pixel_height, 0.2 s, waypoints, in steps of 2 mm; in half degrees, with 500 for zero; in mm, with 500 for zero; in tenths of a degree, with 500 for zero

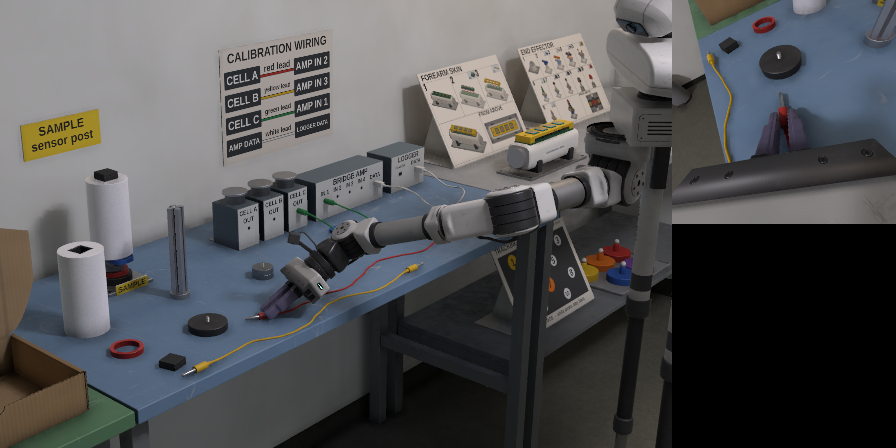R -138 893 1942, -75 55 -37, -44 0 90, 12. Base. Camera 1759, 0 34 94, 100 0 0

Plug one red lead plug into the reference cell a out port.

R268299444500500500488 B500500500
